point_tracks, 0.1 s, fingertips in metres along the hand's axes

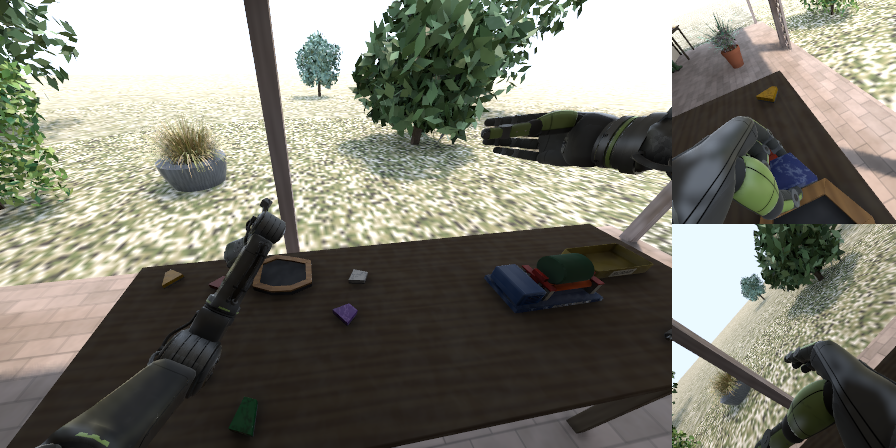R 259 -158 374, -85 -17 50, 52 -42 74, 96, tips 15 -12 123, 21 106 124, 4 106 125, -13 107 122, -28 104 102. L -274 115 695, -4 57 82, 99 -6 9, 24, tips 15 -19 124, 14 -72 125, 7 -45 62, -11 -43 56, -22 -42 51. Base. Camera 566, 0 -82 -58
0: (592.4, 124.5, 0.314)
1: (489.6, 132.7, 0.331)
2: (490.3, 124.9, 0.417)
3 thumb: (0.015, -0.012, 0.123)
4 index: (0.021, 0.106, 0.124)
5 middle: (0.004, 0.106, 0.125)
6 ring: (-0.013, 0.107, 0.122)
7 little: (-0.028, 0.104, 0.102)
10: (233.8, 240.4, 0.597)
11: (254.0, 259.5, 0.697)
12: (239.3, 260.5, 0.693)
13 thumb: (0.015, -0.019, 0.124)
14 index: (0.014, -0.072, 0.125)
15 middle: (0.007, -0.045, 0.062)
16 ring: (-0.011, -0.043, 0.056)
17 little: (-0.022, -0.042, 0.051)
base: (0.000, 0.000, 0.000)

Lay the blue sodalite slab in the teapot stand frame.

0: (592.5, 124.6, 0.314)
1: (489.7, 132.8, 0.331)
2: (490.4, 124.8, 0.417)
10: (249.0, 236.7, 0.615)
11: (263.7, 255.7, 0.716)
12: (254.3, 256.6, 0.712)
13 thumb: (0.016, -0.034, 0.121)
14 index: (0.016, -0.059, 0.122)
15 middle: (0.007, -0.045, 0.063)
16 ring: (-0.011, -0.043, 0.055)
